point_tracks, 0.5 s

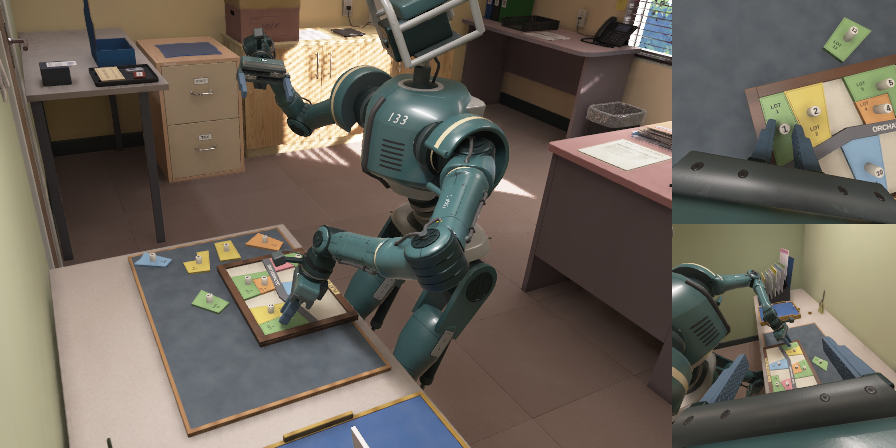R -168 -318 1421, 20 76 -62, -94 -2 -34, 102. L -109 196 1267, -48 76 43, 2 -48 88, 24. Base. Camera 838, 4 -88 -48
0: (260.1, 64.2, 1.496)
1: (290.3, 95.5, 1.442)
2: (241.3, 90.5, 1.401)
10: (310.4, 272.9, 1.216)
11: (285.8, 306.8, 1.286)
12: (284.0, 319.2, 1.248)
base: (0.000, 0.000, 0.000)

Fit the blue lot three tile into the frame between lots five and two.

0: (240.3, 86.9, 1.489)
1: (256.3, 122.7, 1.436)
2: (232.0, 121.3, 1.417)
10: (324.0, 257.2, 1.160)
11: (297.7, 293.8, 1.230)
12: (296.1, 306.3, 1.192)
